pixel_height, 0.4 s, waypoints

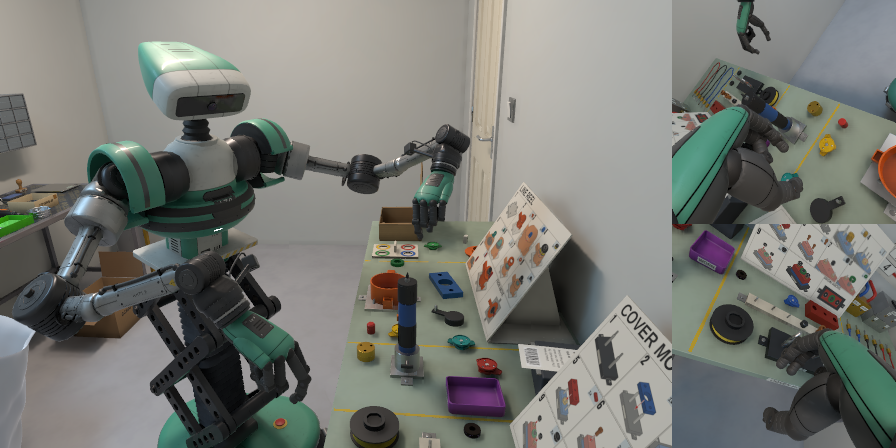R -114 487 607, 1 100 0, 91 -1 -40, 47, tips 15 16 124, 24 78 125, 6 79 125, -10 40 66, -21 39 60. L 190 385 1011, 0 100 1, 58 0 81, 19, tips 15 -23 124, 15 -71 125, 6 -44 74, -10 -40 66, -21 -39 60. Base. Camera 621, -2 33 94, 100 5 0

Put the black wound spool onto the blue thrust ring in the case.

R364387101499514498502t500498500i500501500m500501500r500500500l500500499 L443208303500470498501t500501500i500500500m499500500r500500500l500500500 B500500500
